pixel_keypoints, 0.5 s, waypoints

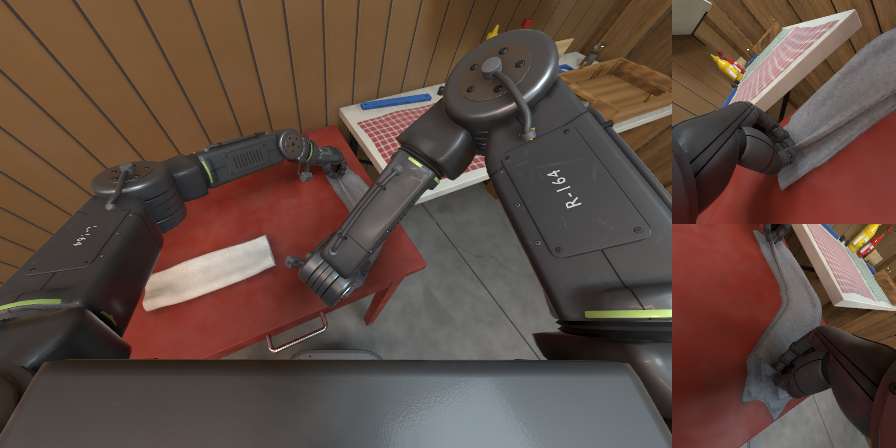R 19 113 548, -6 61 79, 51 -66 55, 0, tips 13 36 103, 18 49 105, 4 48 104, -10 46 102, -23 47 92. L 3 -143 710, 18 45 88, -87 49 -7, 1, tips 13 -35 103, 18 -48 105, 3 -48 105, -10 -46 102, -23 -48 92. Base. Head 0 57. Camera 1347, 0 -54 -84

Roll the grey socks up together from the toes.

R513531498502584486512561512t500484501i500511500m500512501r500513500l500514500 L491382499493432498507421501t499515502i500489500m500489500r500487500l500486500 B500500500 E500500
